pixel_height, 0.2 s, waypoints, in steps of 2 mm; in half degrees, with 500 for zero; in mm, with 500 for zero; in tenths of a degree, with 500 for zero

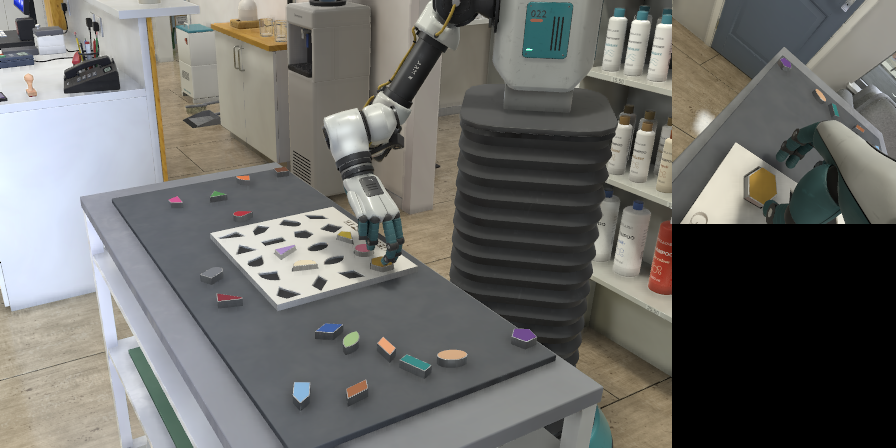R 79 565 1146, 0 100 -1, 48 -1 -87, 45, tips 15 17 124, 23 76 125, 6 77 126, -10 42 60, -21 40 55. Base. Camera 1426, 0 41 91, 100 0 0

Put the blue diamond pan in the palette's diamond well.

R372252435500511500492t500504500i500496500m500496500r500499505l500499505 B500500500
